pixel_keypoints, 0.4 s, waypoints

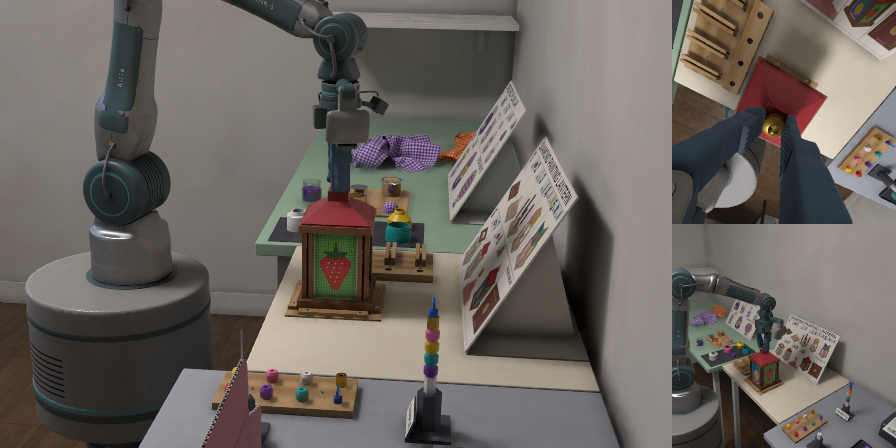R 7 -68 1598, 0 95 30, 12 30 -95, 25. Base. Camera 637, 1 -95 -30

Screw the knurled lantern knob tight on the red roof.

R501336501502435498501443503 B500500500
